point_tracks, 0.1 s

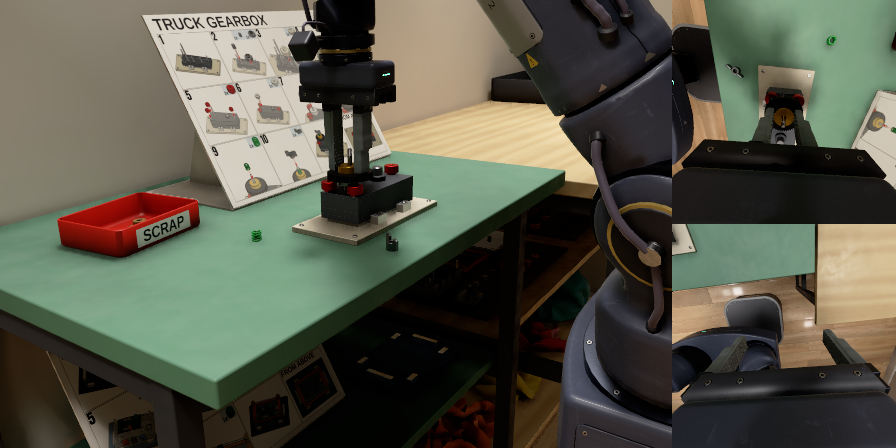R 385 -259 911, 3 95 31, 62 -26 74, 110. L 16 -78 818, 4 95 30, -80 -15 58, 28. Camera 263, -3 -95 -31
0: (623.0, -58.8, 0.874)
1: (598.8, 37.8, 0.862)
2: (627.9, 33.3, 0.959)
10: (344.7, 60.9, 0.782)
11: (332.5, 158.5, 0.832)
12: (363.7, 162.3, 0.804)

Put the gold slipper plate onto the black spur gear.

0: (622.4, -58.7, 0.874)
1: (598.1, 37.9, 0.863)
2: (627.3, 33.3, 0.959)
10: (345.8, 63.2, 0.782)
11: (335.5, 160.8, 0.830)
12: (361.4, 164.2, 0.807)
